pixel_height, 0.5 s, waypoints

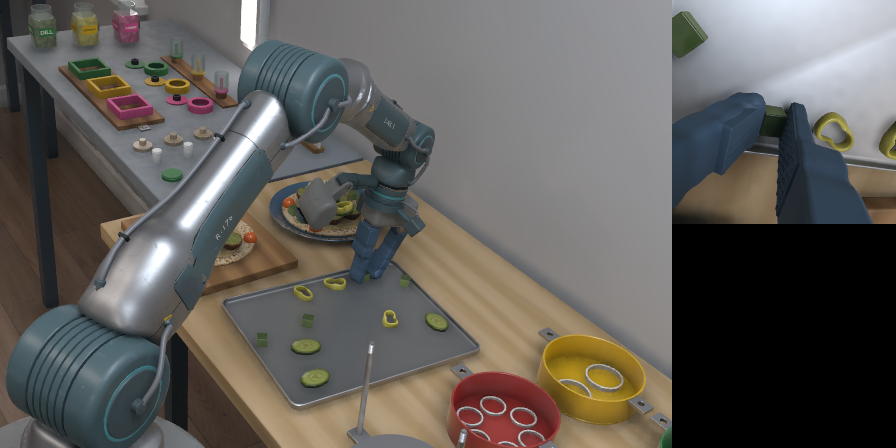R 117 850 1247, -19 98 -11, -85 -22 -49, 15. Base. Camera 868, 5 52 85, 100 -9 0

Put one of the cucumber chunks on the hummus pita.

R356245071500500500498 B500500500
